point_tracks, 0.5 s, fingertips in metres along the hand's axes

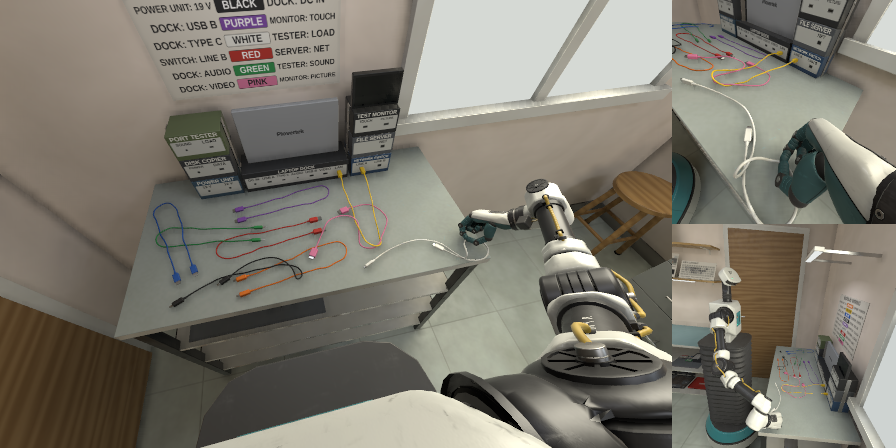R 394 49 804, -34 73 59, -56 -66 49, 0, tips 17 39 107, 20 48 107, 7 44 63, -10 43 57, -22 42 51. Base. Head -13 52. Camera 1490, 0 -60 -80
0: (491.1, 209.0, 0.733)
1: (466.6, 241.2, 0.799)
2: (461.3, 236.7, 0.809)
3 thumb: (0.017, 0.039, 0.107)
4 index: (0.020, 0.048, 0.107)
5 middle: (0.007, 0.044, 0.063)
6 ring: (-0.010, 0.043, 0.057)
7 little: (-0.022, 0.042, 0.051)
base: (0.000, 0.000, 0.000)
head: (-0.222, 0.915)

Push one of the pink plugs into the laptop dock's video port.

0: (491.0, 208.9, 0.733)
1: (468.5, 242.7, 0.796)
2: (459.5, 235.0, 0.812)
3 thumb: (0.017, 0.027, 0.107)
4 index: (0.017, 0.066, 0.108)
5 middle: (0.006, 0.044, 0.073)
6 ring: (-0.010, 0.041, 0.065)
7 little: (-0.021, 0.039, 0.059)
head: (-0.223, 0.914)
